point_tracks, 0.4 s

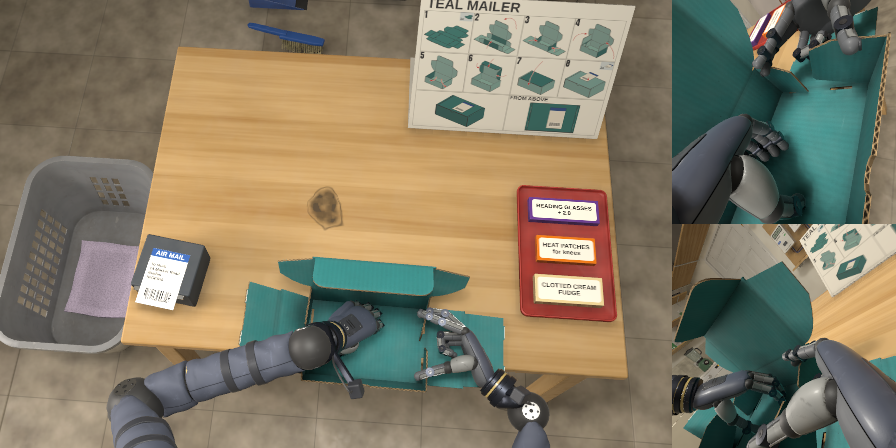R 162 225 1321, -99 -5 14, 10 -95 31, 96, tips 22 -11 123, 24 105 125, 7 106 125, -10 40 66, -22 39 59. L 44 226 1389, -1 36 93, -77 59 -24, 56, tips 14 -11 124, 21 -82 125, 4 -82 125, -12 -82 121, -27 -84 109. Base. Camera 2124, -1 -39 -92
0: (487.3, 348.8, 1.304)
1: (419.9, 375.3, 1.303)
2: (423.5, 313.1, 1.339)
3: (0.022, -0.011, 0.123)
4: (0.024, 0.105, 0.125)
5: (0.007, 0.106, 0.125)
6: (-0.010, 0.040, 0.066)
7: (-0.022, 0.039, 0.059)
10: (359.9, 324.4, 1.277)
11: (342.6, 350.7, 1.380)
12: (372.2, 326.3, 1.398)
13: (0.014, -0.011, 0.124)
14: (0.021, -0.082, 0.125)
15: (0.004, -0.082, 0.125)
16: (-0.012, -0.082, 0.121)
17: (-0.027, -0.084, 0.109)
base: (0.000, 0.000, 0.000)

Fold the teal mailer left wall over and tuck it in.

0: (484.0, 348.7, 1.312)
1: (417.0, 375.0, 1.313)
2: (420.7, 313.1, 1.347)
3: (0.010, -0.012, 0.122)
4: (0.024, 0.105, 0.124)
5: (0.005, 0.106, 0.125)
6: (-0.010, 0.041, 0.066)
7: (-0.021, 0.039, 0.059)
10: (358.6, 325.9, 1.289)
11: (345.0, 349.4, 1.394)
12: (368.4, 329.8, 1.408)
13: (0.019, -0.018, 0.125)
14: (0.021, -0.082, 0.126)
16: (-0.012, -0.082, 0.122)
17: (-0.027, -0.085, 0.109)
